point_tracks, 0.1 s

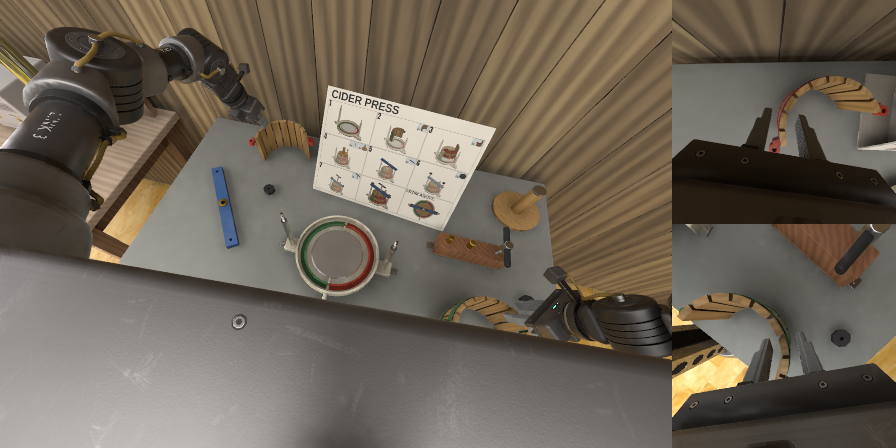R 412 200 592, -18 23 96, 80 -53 28, 34. L -250 -330 837, 19 14 97, 87 45 -23, 34. Base. Camera 1497, 0 -46 -89
0: (570.6, 316.7, 0.477)
1: (508.2, 318.0, 0.585)
2: (522.6, 303.2, 0.599)
10: (236.8, 98.0, 0.720)
11: (264.1, 123.6, 0.830)
12: (250.8, 117.7, 0.843)
base: (0.000, 0.000, 0.000)

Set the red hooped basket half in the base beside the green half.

0: (563.2, 318.0, 0.492)
1: (503.8, 318.9, 0.600)
2: (518.0, 304.4, 0.615)
